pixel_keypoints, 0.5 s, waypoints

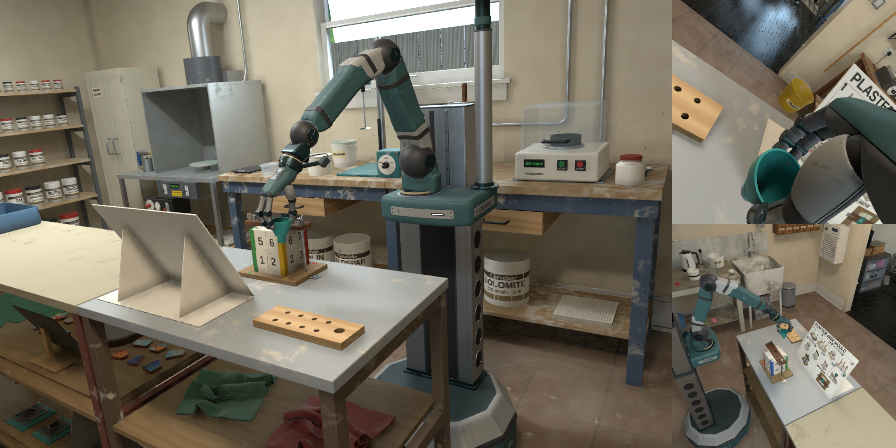R -144 -6 1338, 7 96 28, -75 23 -62, 51, tips 16 11 124, 24 76 125, 6 77 125. Base. Camera 1346, -8 -96 -26

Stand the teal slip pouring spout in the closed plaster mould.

R434401577447463569429468584t501511499i499495499m500494498 B500500500
